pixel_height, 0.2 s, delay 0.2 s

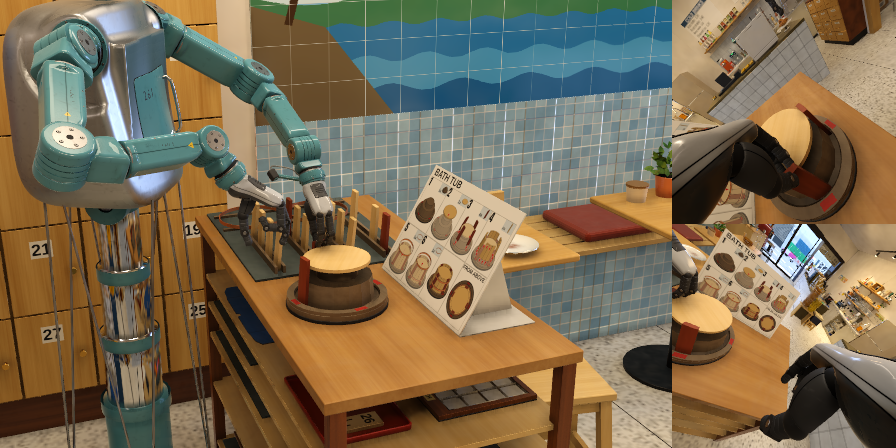R -147 602 1622, 0 100 0, 100 0 2, 34, tips 15 13 124, 16 80 125, 6 44 75. L -51 732 1961, -2 100 4, -48 -5 88, 6, tips 15 -37 124, 21 -57 125, 4 -58 125. Base. Camera 864, 0 33 94, 100 1 0

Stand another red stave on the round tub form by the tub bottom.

R265238262500500500499t500500500i500500500m500500500 L317239133500500500503t500501500i500498500m500498500 B500500500
